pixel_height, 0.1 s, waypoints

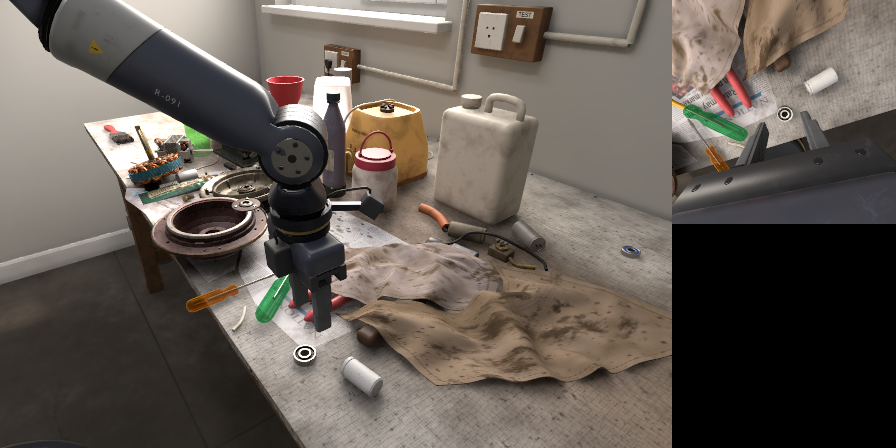R -33 374 438, 5 100 2, 53 0 -85, 48. Base. Camera 461, 0 49 87, 100 0 0

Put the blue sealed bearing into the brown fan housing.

R348289103512511474506 B500500500
